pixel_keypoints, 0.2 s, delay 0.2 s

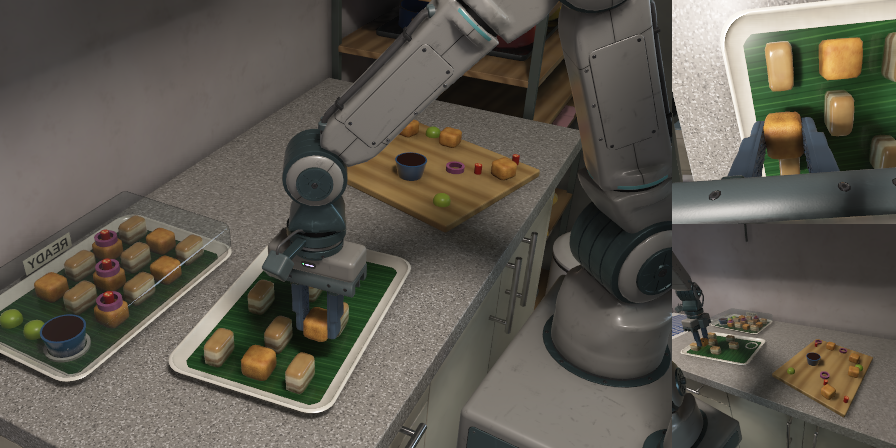R -22 126 963, 0 84 54, -92 -21 33, 32. Camera 682, 0 -85 -53

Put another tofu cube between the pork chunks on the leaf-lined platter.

R479564520497684520464669518
